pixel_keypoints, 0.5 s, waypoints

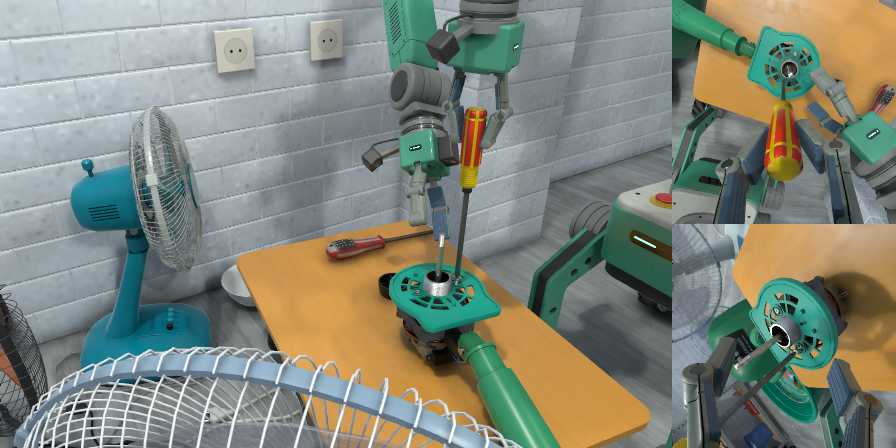R 134 5 804, 3 96 -29, 50 24 83, 81. L 169 -109 697, 0 88 47, -83 -26 49, 24. Base. Camera 788, 0 -89 -46

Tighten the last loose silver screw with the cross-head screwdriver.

R587387500580491500605515500 L646219498636367495636375501 B500500500
